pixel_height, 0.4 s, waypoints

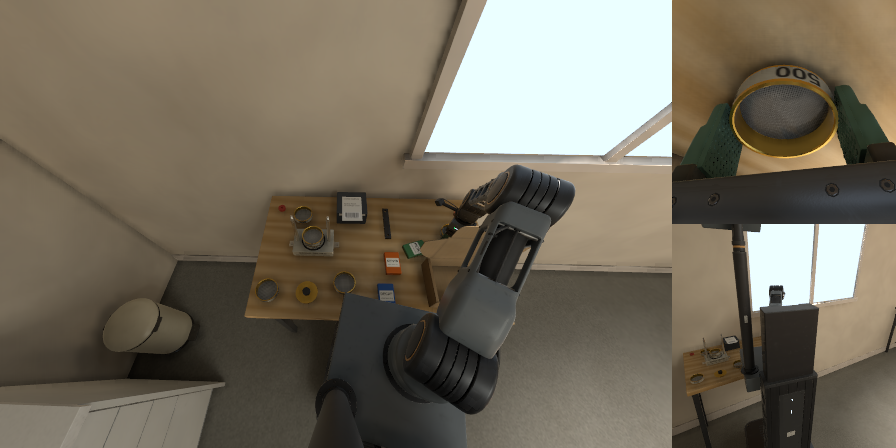R 451 759 441, -1 100 0, 64 1 77, 75. Base. Head 13 58. Camera 782, 0 85 53, 100 0 0

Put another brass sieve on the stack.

R450222083500500500491 B500500500
